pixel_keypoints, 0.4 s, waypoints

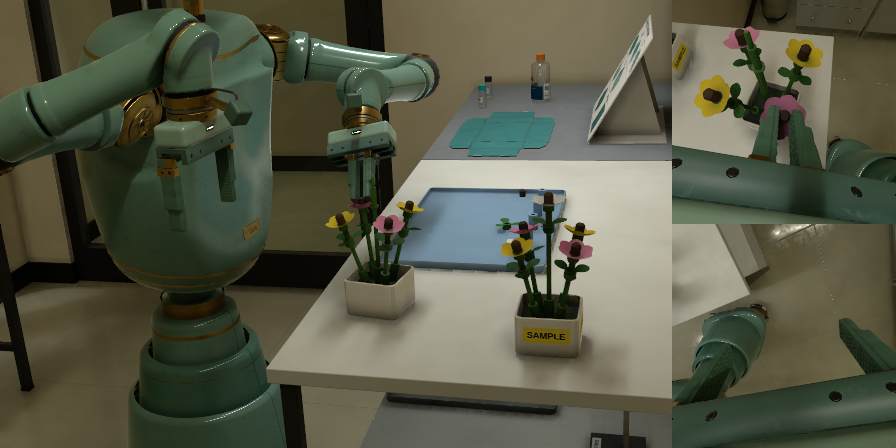R -173 -23 1246, 8 94 33, -42 33 -85, 110. L 43 -50 1589, -2 90 -43, -92 16 37, 12. Base. Camera 1457, -8 -94 -33

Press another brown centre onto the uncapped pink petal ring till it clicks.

R357339500 L525370499519465498530462501 B500500500
